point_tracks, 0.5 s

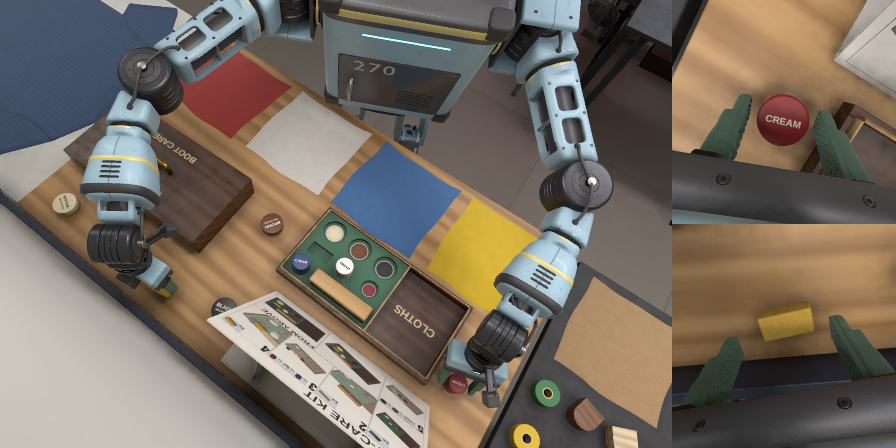R -390 119 911, -7 41 91, 87 47 -15, 78. L 256 338 891, -16 68 72, -94 -32 9, 56. Base. Camera 969, 6 -42 -91
0: (134.7, 259.6, 0.802)
1: (137.0, 266.9, 0.918)
2: (173.3, 289.1, 0.903)
10: (479.0, 356.9, 0.805)
11: (438.6, 376.2, 0.895)
12: (473.3, 388.8, 0.888)
base: (0.000, 0.000, 0.000)

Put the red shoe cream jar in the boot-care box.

0: (134.8, 259.5, 0.801)
1: (137.1, 266.8, 0.918)
2: (173.4, 289.0, 0.903)
10: (479.0, 357.0, 0.806)
11: (441.4, 377.2, 0.894)
12: (470.6, 387.8, 0.889)
